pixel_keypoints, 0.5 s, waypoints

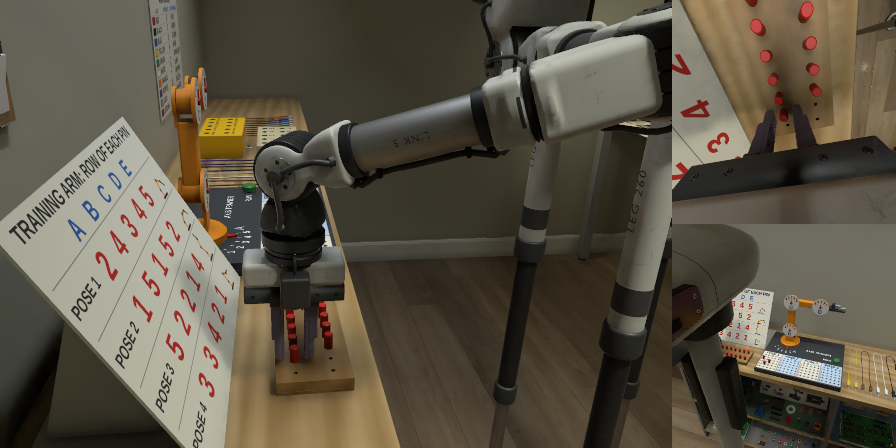R -50 146 685, -2 93 38, 99 -2 11, 24. Camera 430, 1 -93 -37

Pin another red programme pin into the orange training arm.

R457547501449683502467681499
